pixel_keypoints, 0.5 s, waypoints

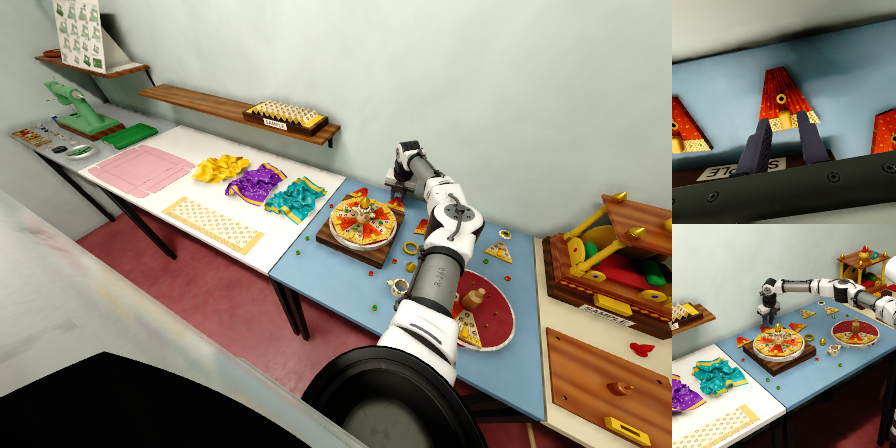R 246 -107 898, 7 54 84, 90 32 -29, 29. Base. Camera 1449, 0 -67 -74

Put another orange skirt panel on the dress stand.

R563438521552465519564471520 B500500500
